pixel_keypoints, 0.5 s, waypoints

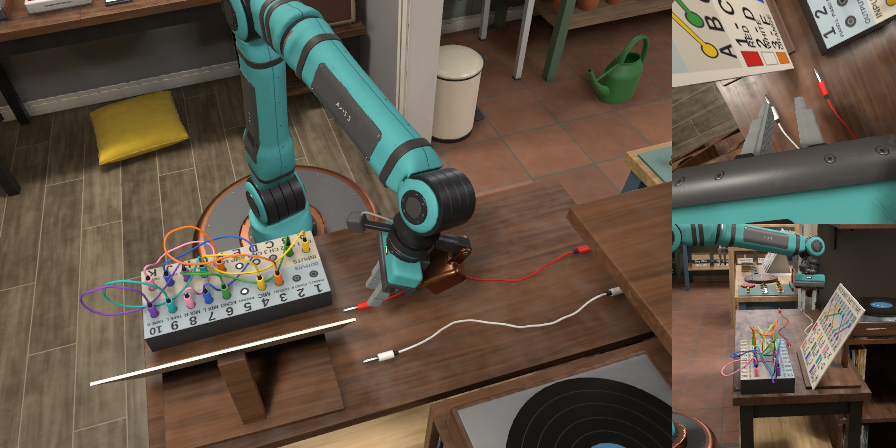R 64 112 938, -33 64 69, -4 -74 67, 26. Camera 1726, -6 -67 -74

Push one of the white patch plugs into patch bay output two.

R610589554571670529561637528
